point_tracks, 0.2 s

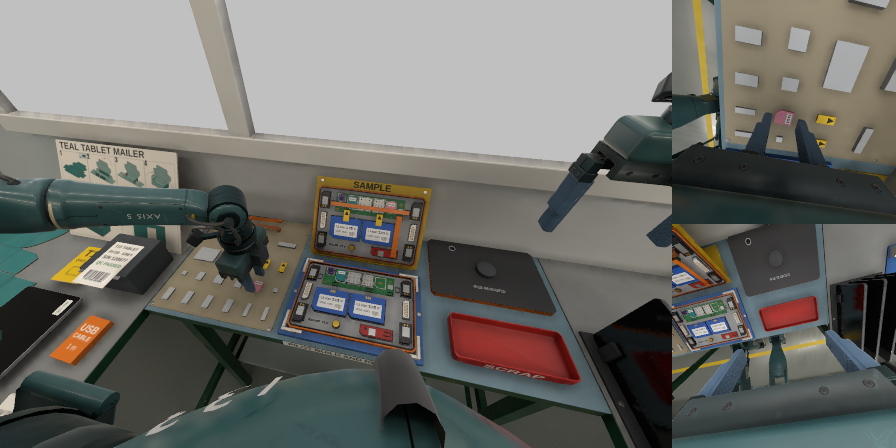R 324 4 298, 0 73 69, 98 14 -15, 110. L -184 125 560, -1 73 69, 26 -66 70, 34. Base. Head 12 43. Camera 1266, 0 -73 -69
0: (708.0, 126.9, 0.215)
1: (544.7, 218.4, 0.308)
2: (668.4, 234.1, 0.288)
10: (240.0, 242.4, 0.478)
11: (259.3, 268.7, 0.579)
12: (247.7, 288.1, 0.542)
base: (0.000, 0.000, 0.000)
head: (0.209, 0.758)

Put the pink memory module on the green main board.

0: (708.0, 126.9, 0.215)
1: (544.7, 218.4, 0.308)
2: (668.3, 234.1, 0.288)
10: (240.6, 243.8, 0.481)
11: (259.7, 269.7, 0.582)
12: (248.1, 289.1, 0.544)
